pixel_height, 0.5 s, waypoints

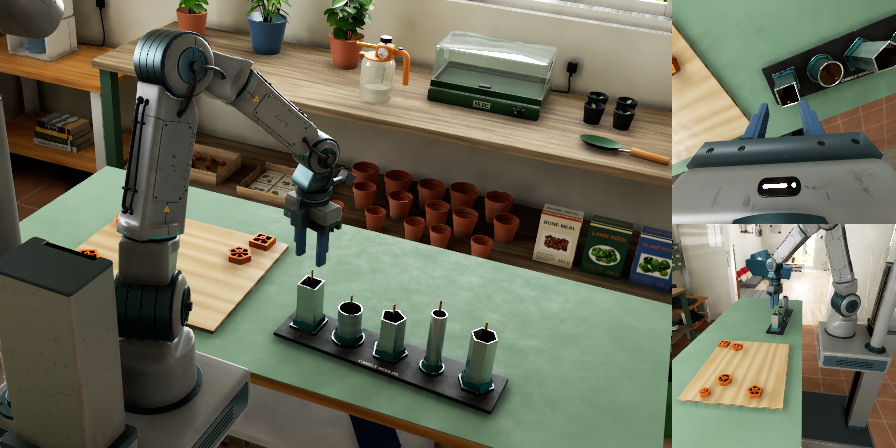R 4 870 1421, 1 100 0, 74 0 -67, 44. Base. Camera 1047, 3 49 87, 100 -6 0

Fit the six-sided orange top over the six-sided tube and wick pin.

R263226146500510501519 B500500500
